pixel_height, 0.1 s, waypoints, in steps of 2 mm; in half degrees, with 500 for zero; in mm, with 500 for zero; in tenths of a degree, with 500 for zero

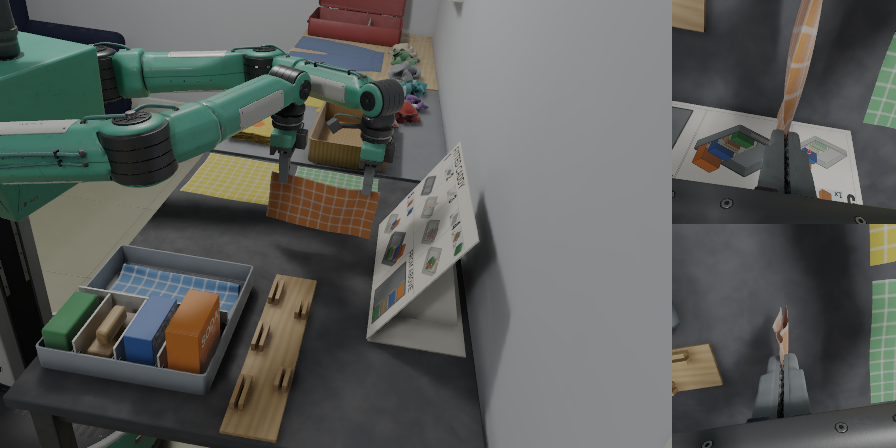R -60 549 1048, 1 100 0, 12 0 99, 2. L 127 548 1020, 0 100 -1, 13 1 99, 2. Base. Camera 1523, 6 53 84, 99 -11 0

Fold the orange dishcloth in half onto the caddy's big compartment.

R279175489499500500498 L363188489499500500501 B500500499
